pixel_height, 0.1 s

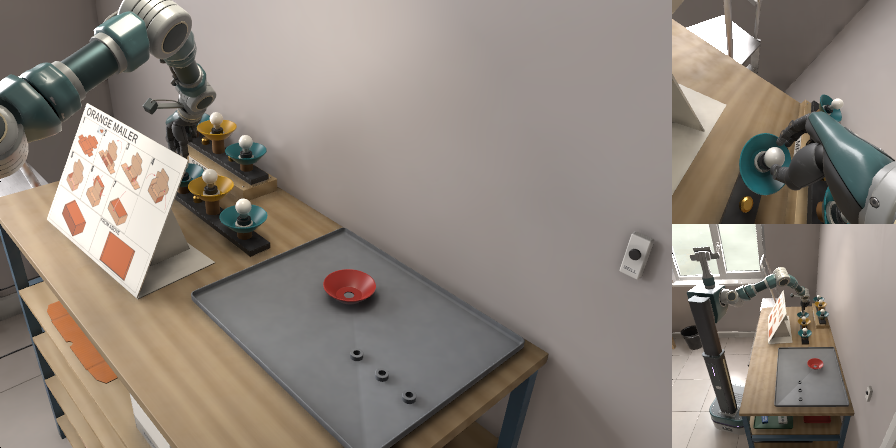R -372 662 1415, -1 100 -1, -55 1 84, 33, tips 15 24 124, 24 68 126, 6 76 128, -10 40 66, -21 39 60. Base. Camera 787, 2 52 86, 100 -3 0

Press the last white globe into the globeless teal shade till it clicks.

R179153126500500500508t500494500i500506500m500498498r500500499l501500499 B500500500
